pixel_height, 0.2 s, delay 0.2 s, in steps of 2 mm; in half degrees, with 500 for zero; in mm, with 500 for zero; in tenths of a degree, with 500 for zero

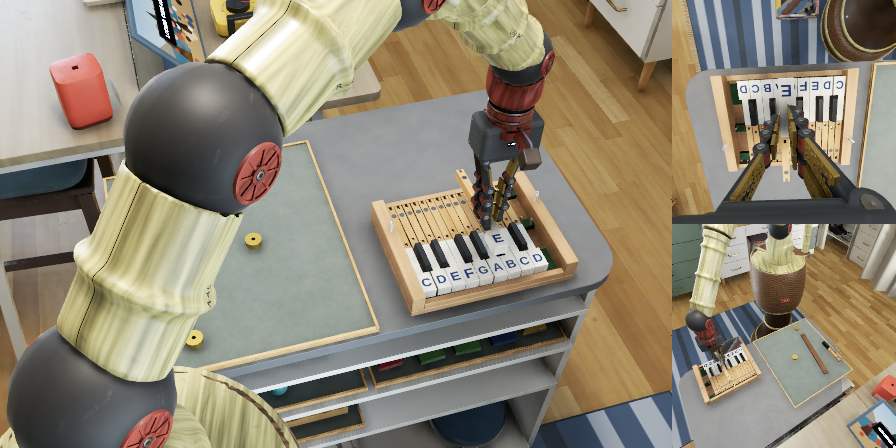R 243 906 831, 0 100 -8, -96 -2 -26, 12. Base. Camera 1754, 0 75 66, 100 -1 0

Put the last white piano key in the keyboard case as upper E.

R545201418499500499488
